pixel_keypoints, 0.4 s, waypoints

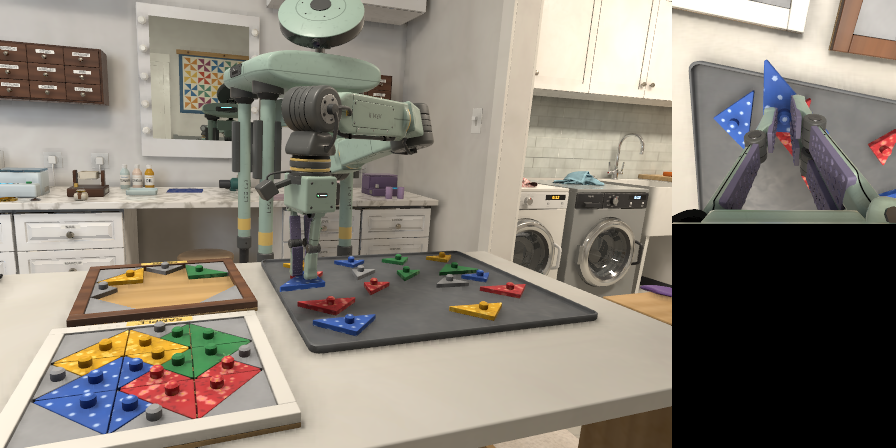R -46 68 715, -4 98 19, -49 -19 85, 13. Base. Camera 293, 4 -98 -19

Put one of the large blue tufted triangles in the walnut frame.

R410445505414556517405553493 B500500500
